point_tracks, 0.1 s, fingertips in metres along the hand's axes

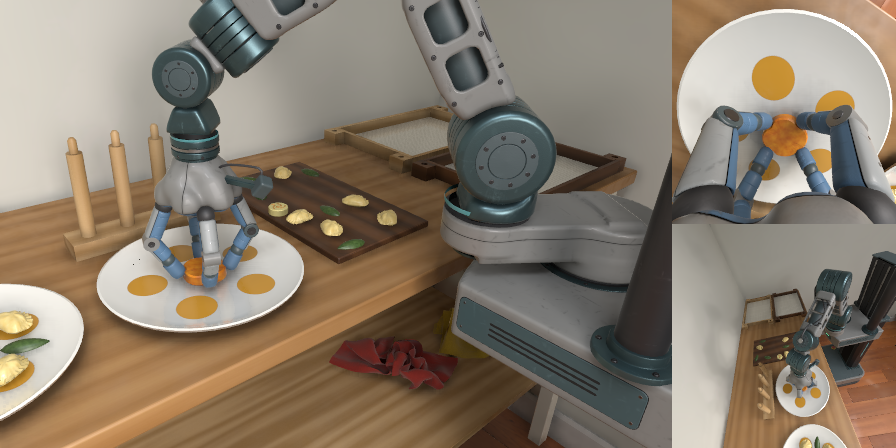R -183 54 779, -4 89 45, -93 13 -34, 51, tips 0 -34 157, 35 0 157, 0 36 157, -35 0 157. Base. Camera 435, 4 -89 -45
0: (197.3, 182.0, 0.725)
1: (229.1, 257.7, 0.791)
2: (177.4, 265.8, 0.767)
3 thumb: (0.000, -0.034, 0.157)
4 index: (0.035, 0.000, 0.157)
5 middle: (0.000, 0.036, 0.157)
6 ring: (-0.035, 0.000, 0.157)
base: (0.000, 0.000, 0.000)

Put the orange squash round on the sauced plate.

0: (197.5, 181.8, 0.726)
1: (229.9, 257.3, 0.792)
2: (176.7, 265.6, 0.767)
3 thumb: (0.000, -0.038, 0.157)
4 index: (0.038, 0.000, 0.157)
5 middle: (0.000, 0.038, 0.157)
6 ring: (-0.038, 0.000, 0.157)
